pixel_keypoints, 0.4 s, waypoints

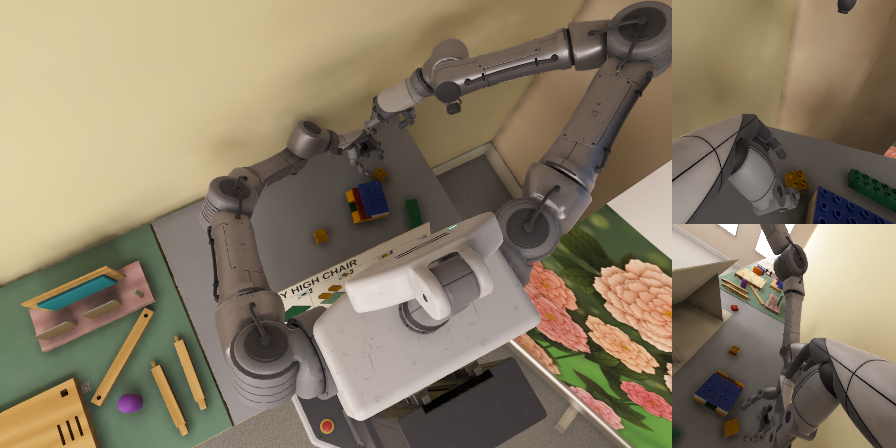R 126 -229 1227, -5 36 93, -98 19 -12, 35, tips 14 15 125, 16 86 127, 7 47 80, -11 43 71. L 106 -170 1419, 53 62 57, -58 76 -28, 28, tips 14 -20 134, 16 -82 135, 7 -47 80, -11 -43 71. Base. Camera 1335, 4 -33 -94

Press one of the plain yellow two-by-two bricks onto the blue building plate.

R558315500560355500542361500t500500500i499500500m499500500r500500500 L521378519538430519545415517t500500500i500500500m500500500r500500500 B500500500
